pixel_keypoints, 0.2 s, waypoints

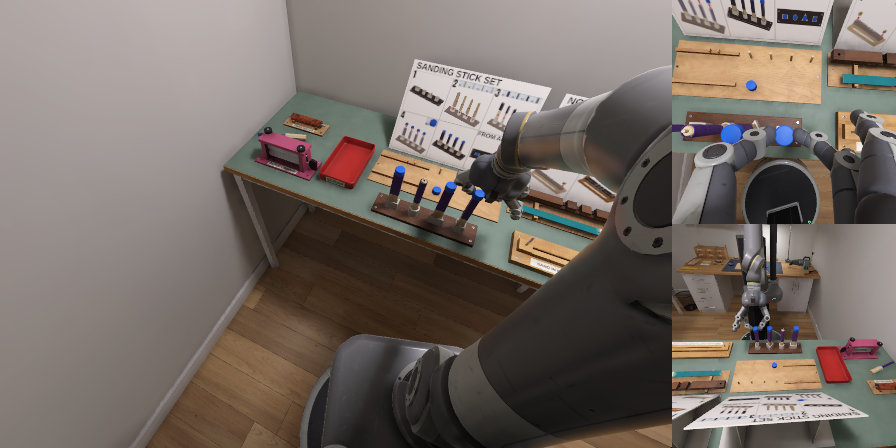R 368 -82 719, 19 19 96, 91 34 -25, 21, tips 0 -23 175, 30 95 176, 0 21 177, -30 95 176. Base. Camera 715, 0 -58 -82

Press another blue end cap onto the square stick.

R659426502632447503652455500t500496499i500499500m500503500r500499500 B500500500
